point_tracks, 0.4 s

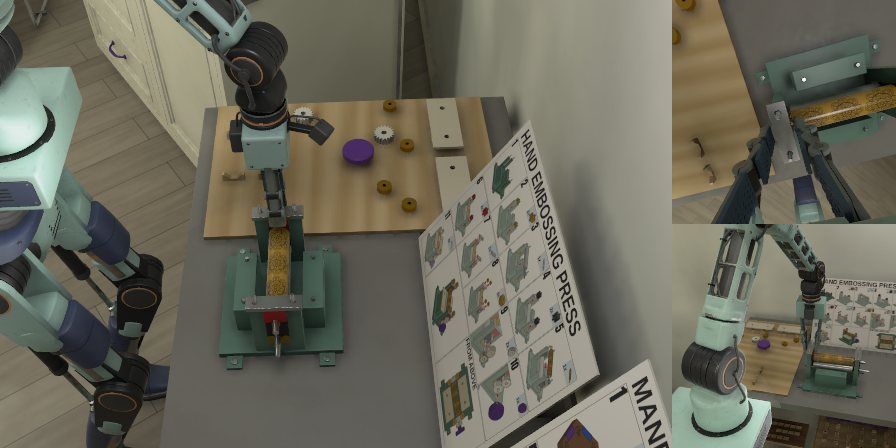R -91 -28 1222, 4 67 75, 2 75 -67, 29. Base. Camera 1046, -3 -65 -76
0: (268.2, 147.5, 1.133)
1: (276.6, 193.4, 1.239)
2: (275.7, 216.7, 1.206)
base: (0.000, 0.000, 0.000)

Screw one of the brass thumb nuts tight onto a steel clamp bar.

0: (267.5, 143.4, 1.127)
1: (276.3, 189.7, 1.233)
2: (275.2, 213.6, 1.200)
